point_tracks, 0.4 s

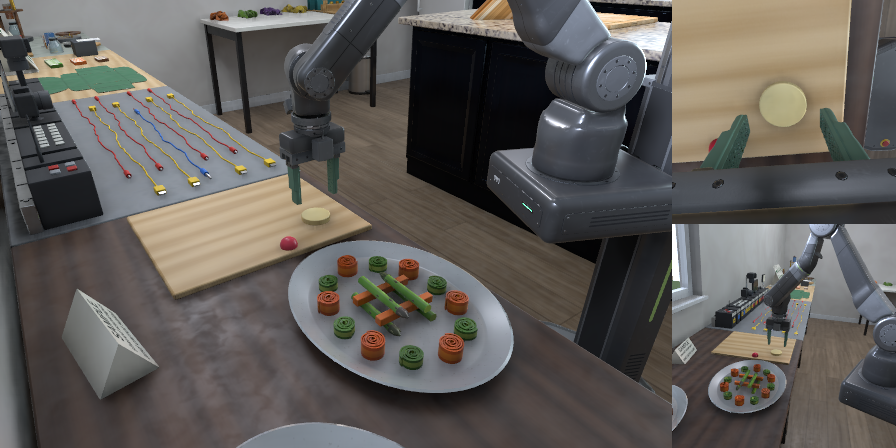R -40 -61 916, 2 87 49, 84 -28 47, 68. Camera 461, -2 -87 -49
0: (311.0, 129.1, 0.857)
1: (293.6, 196.8, 0.895)
2: (333.5, 184.9, 0.936)

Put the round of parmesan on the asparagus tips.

0: (311.4, 139.1, 0.865)
1: (294.1, 205.7, 0.903)
2: (333.7, 193.6, 0.944)
